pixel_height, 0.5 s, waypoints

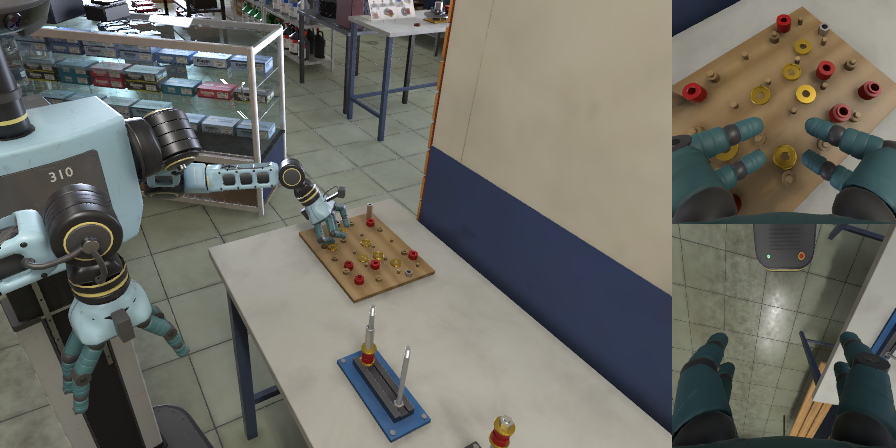R -252 510 407, 0 100 0, 74 0 67, 112, tips 19 -66 131, 19 66 131, -19 66 131, -19 -66 131. L 44 751 1034, 62 78 -12, -20 0 -98, 35, tips 19 26 110, 19 -26 110, -19 -25 110, -19 25 110. Base. Camera 802, 2 57 82, 100 -3 0

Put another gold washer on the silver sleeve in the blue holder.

R127364292 L340236050500500500498t500498499i500501499m500501499r500499499 B500500500
